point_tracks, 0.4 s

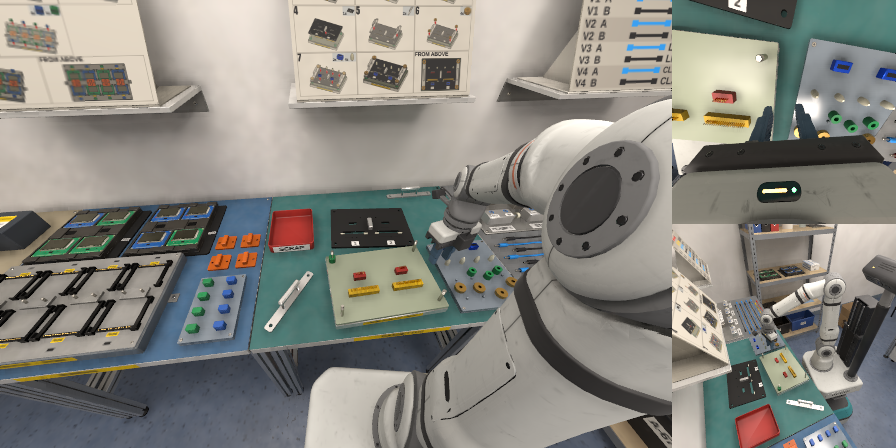R 275 87 595, -2 73 68, 94 -22 26, 32. Base. Camera 549, 0 -73 -68
0: (456.0, 222.7, 0.513)
1: (430.6, 258.4, 0.588)
2: (446.6, 253.3, 0.601)
base: (0.000, 0.000, 0.000)

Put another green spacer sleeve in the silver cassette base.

0: (490.5, 229.7, 0.518)
1: (461.0, 263.8, 0.594)
2: (477.1, 259.3, 0.605)
